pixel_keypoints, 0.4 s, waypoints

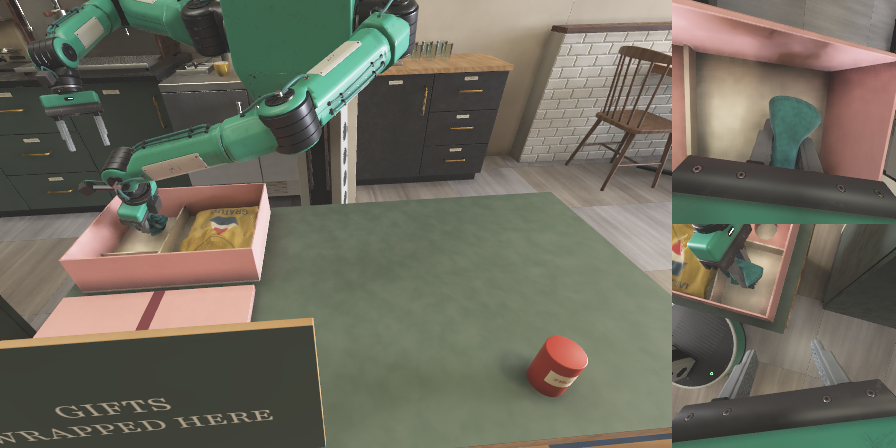R -641 -208 825, 17 94 29, -87 28 -40, 65. L -493 0 835, -25 55 80, 2 -82 57, 23. Base. Camera 541, -2 -79 -61

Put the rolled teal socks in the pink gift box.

R234306499273375499234384499 L302460501315494498311511503 B500500500
